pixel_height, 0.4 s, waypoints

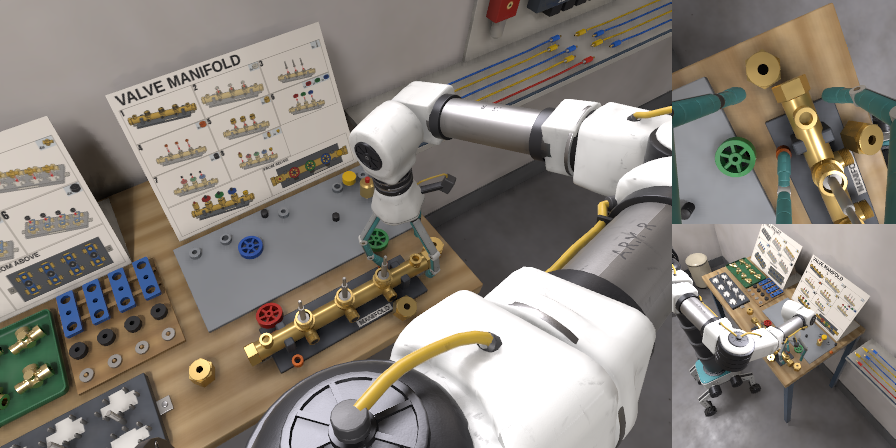R 111 731 456, 21 98 -3, -38 5 -92, 89, tips 0 -52 200, 44 26 199, -43 25 200. Base. Camera 769, -3 81 59, 100 3 0

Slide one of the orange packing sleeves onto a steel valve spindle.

R402256038500500500502t500501499i500500500m498501500 B500500500
